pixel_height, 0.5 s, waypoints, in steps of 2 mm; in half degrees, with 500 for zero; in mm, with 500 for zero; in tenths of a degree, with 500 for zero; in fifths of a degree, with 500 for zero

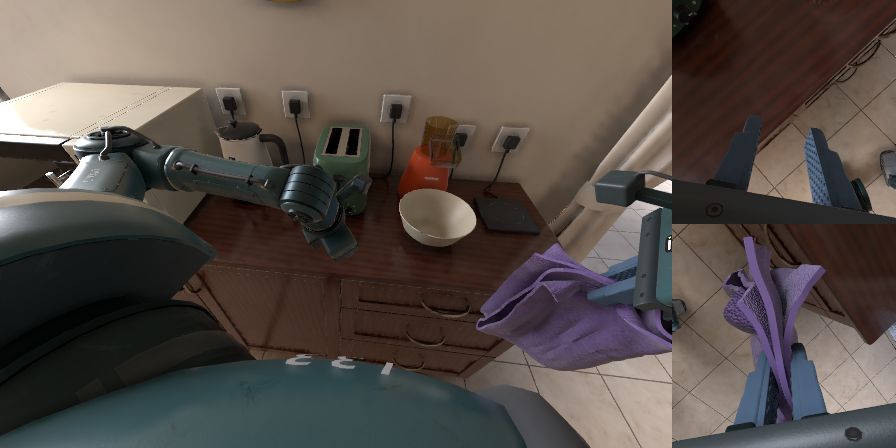R 332 272 158, 11 96 26, 54 -28 80, 11. L 14 391 334, 25 90 36, 46 21 -86, 36. Base. Head 35 45. Camera 1395, 0 71 71, 100 0 0

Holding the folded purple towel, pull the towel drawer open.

R605289562500499500495 L342243502 B509473517
